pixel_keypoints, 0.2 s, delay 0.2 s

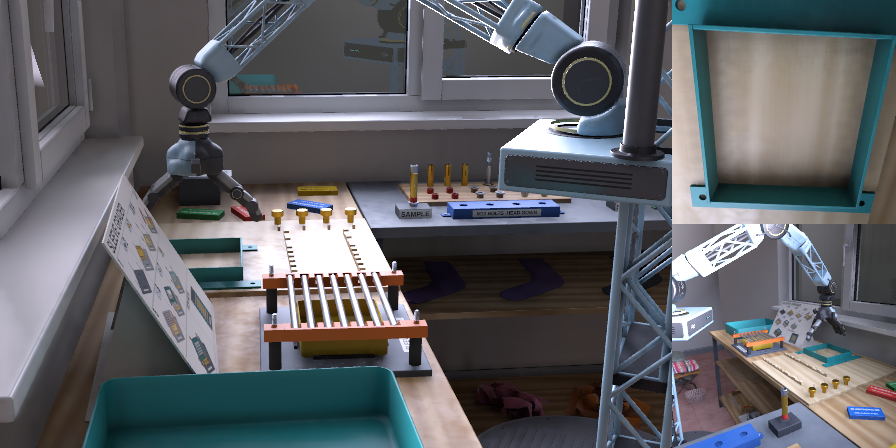R -283 -3 1860, 0 96 27, -99 3 -10, 152, tips 0 -120 156, 30 119 160, 0 119 160, -30 118 160. Base. Camera 627, 0 -96 -28

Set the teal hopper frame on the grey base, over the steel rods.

R358421505401505505318507505t500501500i500500500r500500500
